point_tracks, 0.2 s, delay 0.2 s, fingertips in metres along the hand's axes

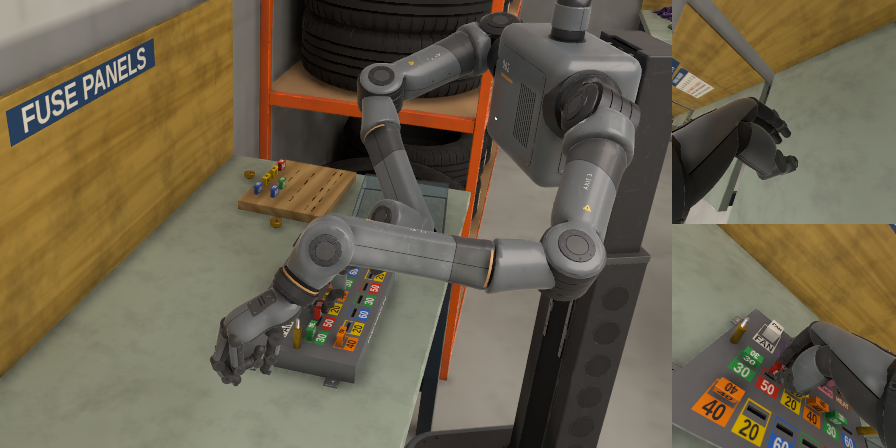R -29 151 1434, -13 87 48, -97 -22 14, 3, tips 16 38 123, 24 58 125, 6 57 124, -13 42 56. L -124 207 1112, -4 89 45, 94 -12 32, 30, tips 17 -24 124, 26 -70 125, 6 -70 124, -13 -40 67. Base. Camera 872, 5 -88 -46
0: (327.1, 249.2, 1.376)
1: (325.1, 305.9, 1.432)
2: (313.3, 303.1, 1.435)
3 thumb: (0.016, 0.038, 0.123)
4 index: (0.024, 0.058, 0.125)
5 middle: (0.006, 0.057, 0.124)
6 ring: (-0.013, 0.042, 0.056)
10: (247.8, 296.1, 1.058)
11: (265.7, 364.0, 1.121)
12: (231.6, 370.4, 1.104)
13 thumb: (0.017, -0.024, 0.124)
14 index: (0.026, -0.070, 0.125)
15 middle: (0.006, -0.070, 0.124)
16 ring: (-0.013, -0.040, 0.067)
base: (0.000, 0.000, 0.000)

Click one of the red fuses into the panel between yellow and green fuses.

0: (327.5, 260.0, 1.386)
1: (324.2, 315.6, 1.442)
2: (313.9, 313.0, 1.445)
3 thumb: (0.024, 0.075, 0.102)
4 index: (0.022, 0.035, 0.114)
5 middle: (0.006, 0.037, 0.113)
6 ring: (-0.013, 0.043, 0.056)
10: (248.0, 296.5, 1.058)
11: (266.1, 364.3, 1.120)
12: (231.6, 370.8, 1.104)
13 thumb: (0.017, -0.023, 0.124)
14 index: (0.025, -0.071, 0.125)
